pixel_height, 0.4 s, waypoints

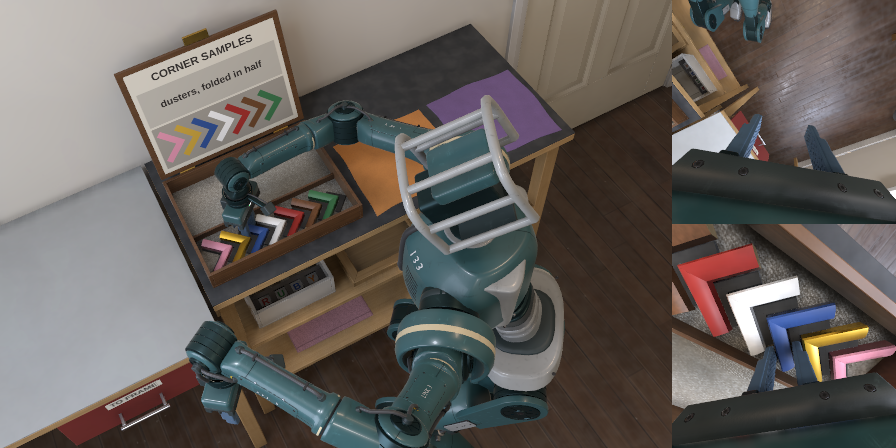R -329 1495 1020, 0 100 1, -30 1 -95, 24. L -262 1215 475, 0 100 0, -19 0 -98, 61. Base. Camera 1521, -6 83 56, 100 8 0

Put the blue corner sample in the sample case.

R245219056500500500516 L237397306500500500478 B500500500
